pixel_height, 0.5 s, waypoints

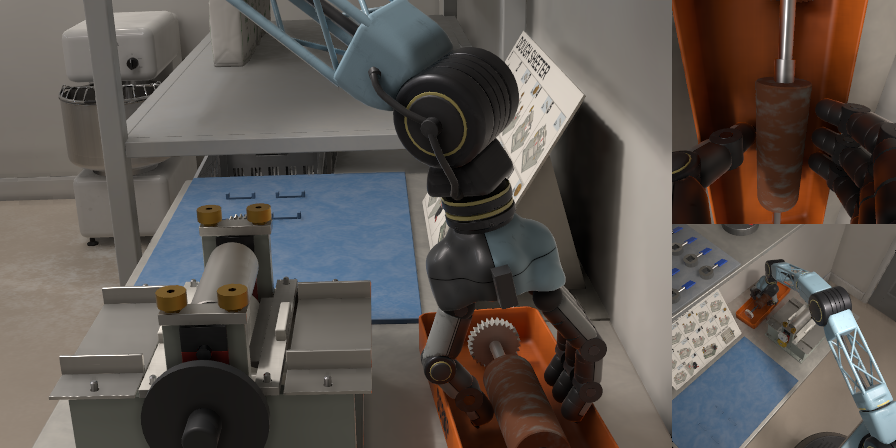R 151 460 780, 22 98 1, 98 -22 4, 55, tips 0 -40 176, 30 38 178, 0 38 178, -30 38 178. Camera 503, -1 35 94, 100 4 0

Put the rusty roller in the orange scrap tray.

R508345091500500500503t500497500i500503500m500503500r500503500
